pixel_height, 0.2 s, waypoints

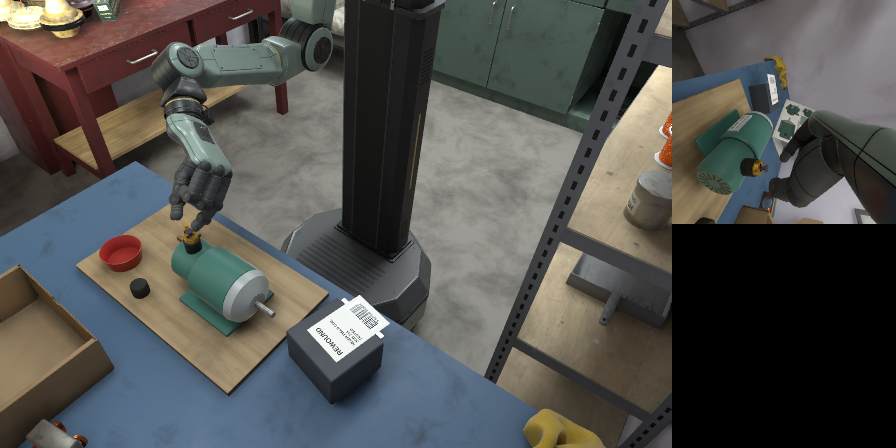R -251 590 624, -36 72 -59, 81 -8 -58, 16, tips 20 30 149, 20 79 150, 8 52 89, -13 48 79. Base. Camera 771, 0 70 72, 100 0 0

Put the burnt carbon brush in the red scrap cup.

R188219173500500500496t499504500i501497500m499500500r500500500 B500500500
